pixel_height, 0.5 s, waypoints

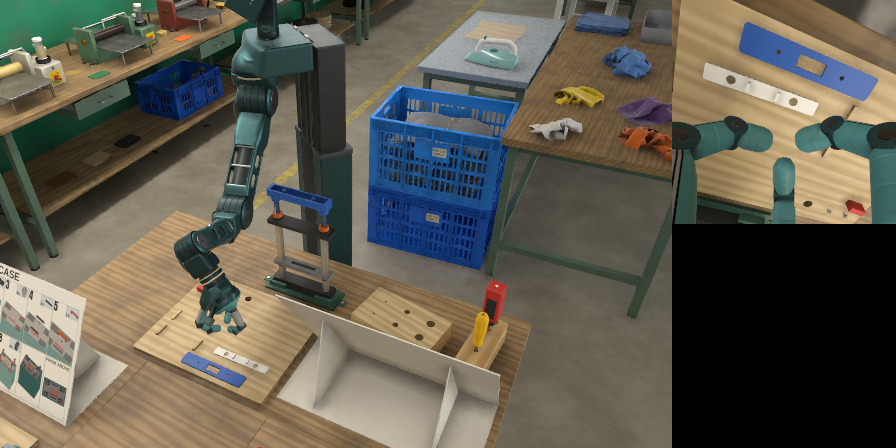R -298 1042 993, -1 100 1, -81 -1 58, 22, tips 0 -19 137, 17 10 136, -17 10 136. Base. Camera 1166, -1 59 81, 100 2 0

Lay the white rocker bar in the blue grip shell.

R247345074500481499501t500500500i500500500m500500500 B500500500
